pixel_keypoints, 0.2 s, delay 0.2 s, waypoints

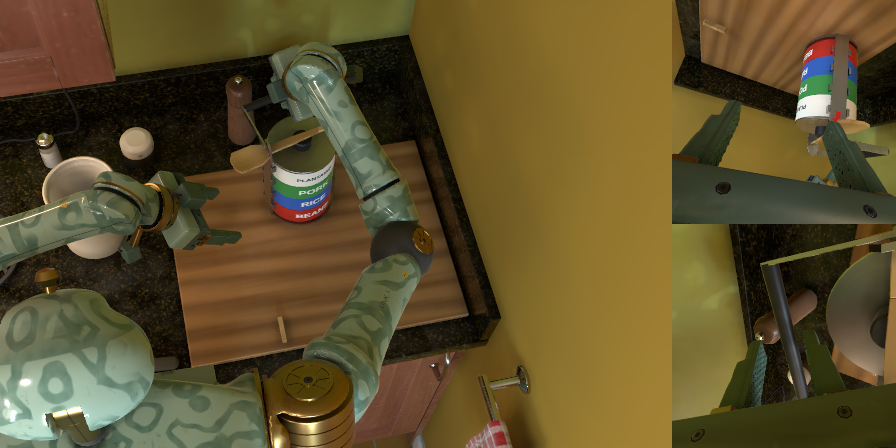R -89 -226 1511, -29 -3 96, 37 92 14, 34. L -178 -14 1386, 58 7 81, -45 -80 39, 75. Base. Camera 1489, 5 -47 -88

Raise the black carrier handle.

R462293514440283513452327513 L328475500374451500396520501 B500500500
